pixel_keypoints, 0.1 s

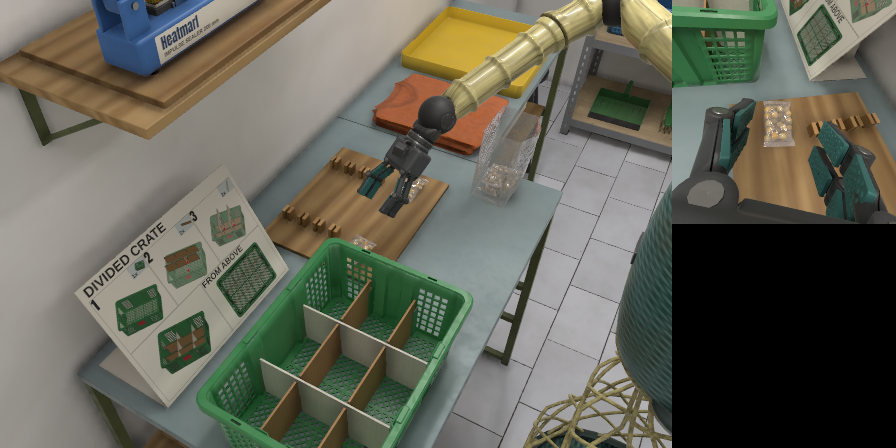R 97 -55 1462, -56 81 20, -57 -54 62, 70. Camera 1134, -2 -71 -70

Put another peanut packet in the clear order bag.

R561413508544492504518462500
